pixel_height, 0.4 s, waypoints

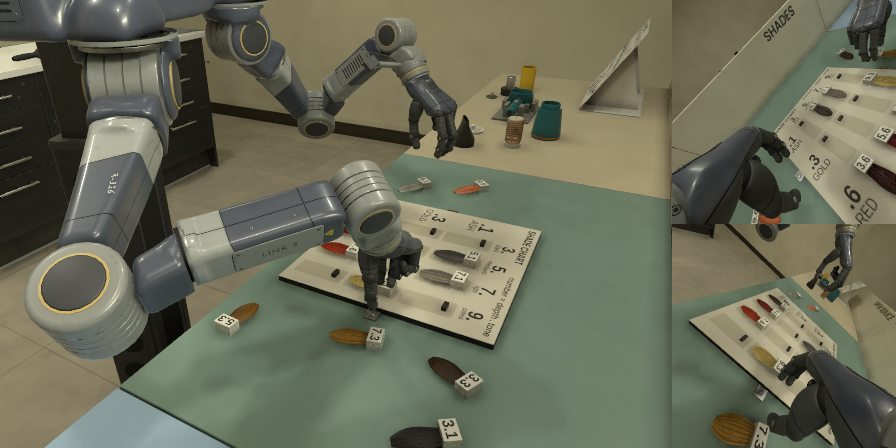R 59 460 635, 0 100 0, 39 0 92, 47, tips 15 17 125, 24 79 125, 7 79 126, -10 40 66, -22 39 59. L 186 370 1009, 1 100 0, -67 0 74, 46, tips 15 -16 124, 24 -77 125, 6 -77 126, -10 -41 66, -22 -39 59. Base. Camera 524, -1 48 88, 100 2 0

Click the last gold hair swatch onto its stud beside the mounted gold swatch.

R375321040500488501499t500499500i500499500m500498500r500500500l500500499 L428146154500500500501t500500500i500500500m500499500l501500500 B500500500
